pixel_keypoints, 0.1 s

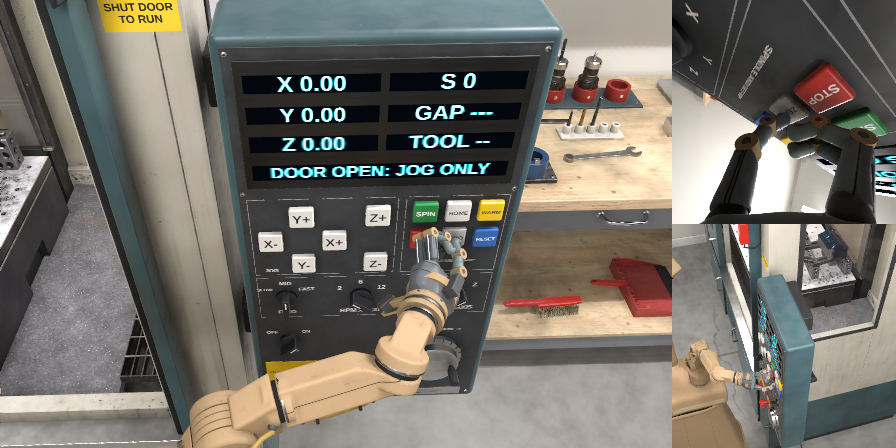R 167 30 884, 42 -59 69, -62 -74 -26, 0, tips 0 -1 122, 10 9 91, -10 10 91. Camera 1966, 0 -74 -67

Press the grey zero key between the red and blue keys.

R590626491622548492612528491t500501500i500501500m500500500
